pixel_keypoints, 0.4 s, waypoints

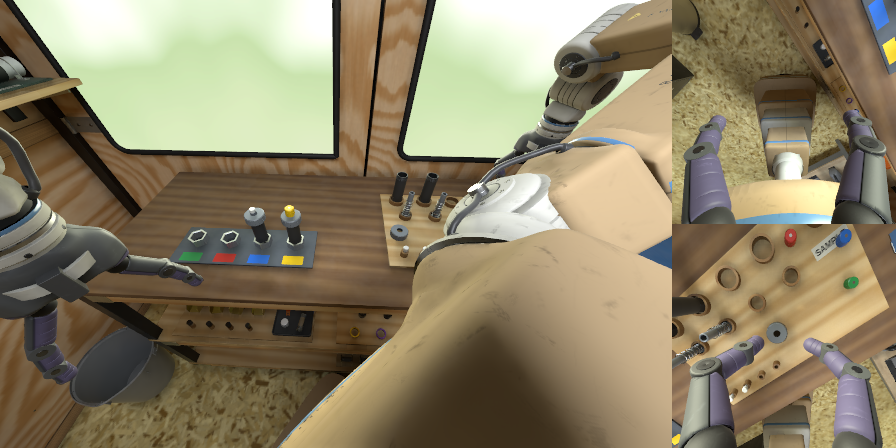R 462 -100 581, 10 62 78, 75 47 -46, 43, tips 0 -30 145, 0 30 146. L -253 121 286, 0 71 71, 62 -56 56, 126, tips 0 75 146, 0 -74 147. Base. Head -52 45. Camera 541, 0 -70 -71

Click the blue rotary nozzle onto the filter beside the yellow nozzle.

R704379501661433503692449497t500500500i500501500 L219558501 B427445500
